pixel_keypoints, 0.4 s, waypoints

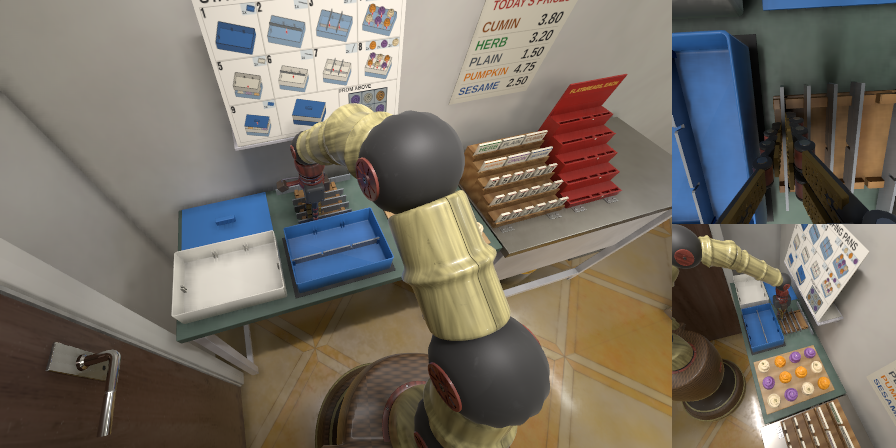R -67 -24 909, -1 57 82, -28 -79 54, 3. Base. Camera 768, 0 -57 -82

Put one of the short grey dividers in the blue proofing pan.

R475430433478475443476469437 B500500500
